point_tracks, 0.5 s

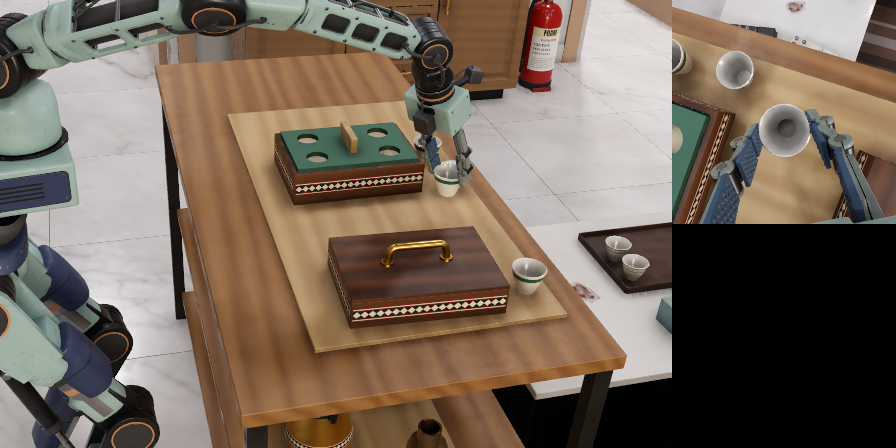R 203 -101 1632, 21 65 73, 75 38 -55, 54. Base. Camera 897, 4 -84 -54
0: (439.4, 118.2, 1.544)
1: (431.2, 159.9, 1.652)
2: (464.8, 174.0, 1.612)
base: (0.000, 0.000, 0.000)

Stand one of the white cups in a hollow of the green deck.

0: (395.6, 70.0, 1.592)
1: (394.8, 114.3, 1.699)
2: (421.4, 127.7, 1.655)
